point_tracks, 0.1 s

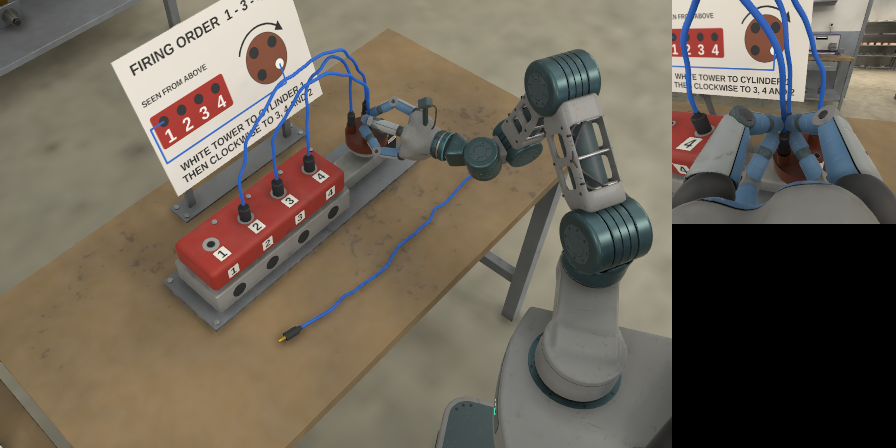R 73 -220 1501, -83 -35 43, 46 0 89, 15, tips 0 -13 154, 14 0 154, 0 21 157, -20 0 157. Base. Camera 1214, -2 -62 -78
0: (418.8, 136.8, 1.449)
1: (365.8, 118.8, 1.485)
2: (372.6, 121.0, 1.516)
3: (0.000, -0.013, 0.154)
4: (0.014, 0.000, 0.154)
5: (0.000, 0.021, 0.157)
6: (-0.020, 0.000, 0.157)
base: (0.000, 0.000, 0.000)

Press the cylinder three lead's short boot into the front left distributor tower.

0: (418.8, 137.6, 1.450)
1: (367.2, 120.0, 1.493)
2: (371.2, 121.2, 1.511)
3: (0.000, -0.001, 0.148)
4: (-0.007, 0.000, 0.142)
5: (0.000, -0.006, 0.141)
6: (0.008, 0.000, 0.141)
